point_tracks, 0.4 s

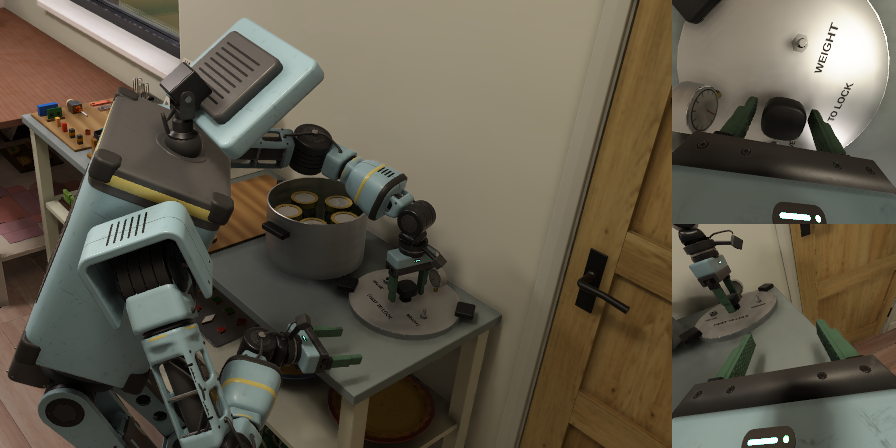R 21 259 1611, 87 3 49, 41 49 -77, 86. L 172 168 1845, -7 87 49, -88 18 -44, 72. Base. Camera 1082, 7 -87 -49
0: (294.5, 347.2, 1.552)
1: (334.7, 329.5, 1.651)
2: (355.7, 359.9, 1.570)
10: (411.1, 249.9, 1.786)
11: (389.4, 295.8, 1.825)
12: (420.8, 287.6, 1.865)
base: (0.000, 0.000, 0.000)

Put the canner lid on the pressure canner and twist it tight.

0: (294.6, 347.0, 1.552)
1: (334.8, 329.3, 1.651)
2: (355.8, 359.7, 1.571)
10: (410.9, 252.6, 1.790)
11: (396.3, 296.7, 1.837)
12: (413.8, 291.9, 1.860)
